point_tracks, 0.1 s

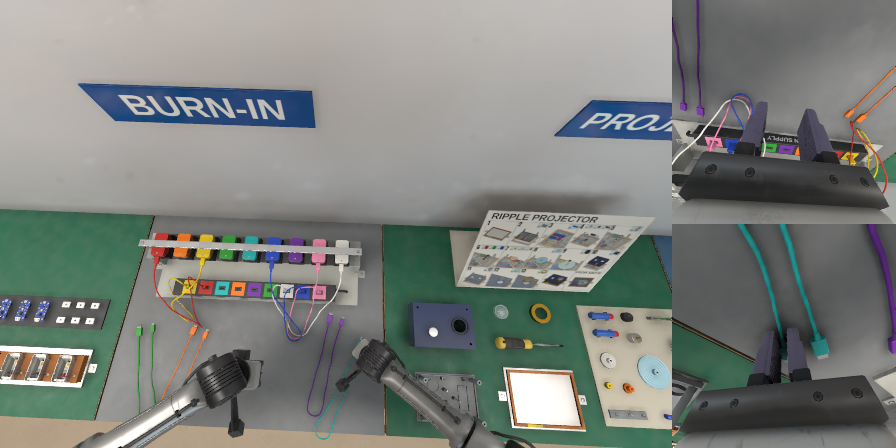R 94 387 845, 0 37 93, -75 -61 24, 11. L -215 357 708, 0 36 93, -100 -4 2, 38. Base. Head 0 69. Camera 942, 0 -36 -93
0: (372.0, 358.1, 0.734)
1: (371.2, 359.3, 0.841)
2: (362.8, 351.6, 0.849)
10: (230.6, 375.0, 0.596)
11: (235.4, 367.9, 0.709)
12: (258.9, 369.2, 0.708)
base: (0.000, 0.000, 0.000)
head: (-0.001, 1.199)

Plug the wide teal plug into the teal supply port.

0: (371.7, 359.7, 0.723)
1: (369.5, 359.3, 0.832)
2: (364.0, 354.2, 0.837)
10: (238.9, 373.2, 0.600)
11: (242.3, 366.1, 0.713)
12: (265.9, 368.0, 0.711)
